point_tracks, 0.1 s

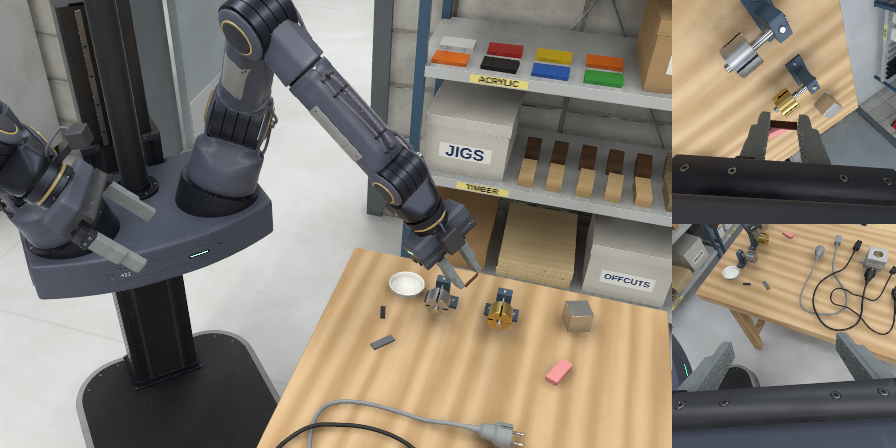R -269 16 977, 73 51 45, 11 56 -82, 110. L 217 83 1195, 54 70 47, 73 -67 16, 29. Camera 904, 0 -80 -60
0: (59.8, 188.3, 0.923)
1: (144.2, 208.7, 1.030)
2: (133.6, 263.6, 0.924)
10: (430.4, 222.3, 1.138)
11: (474.5, 262.4, 1.199)
12: (454.2, 282.2, 1.191)

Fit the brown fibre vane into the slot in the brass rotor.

0: (59.7, 188.3, 0.923)
1: (144.2, 208.8, 1.030)
2: (133.5, 263.6, 0.924)
10: (439.5, 221.8, 1.141)
11: (474.9, 269.3, 1.199)
12: (467.7, 277.7, 1.193)
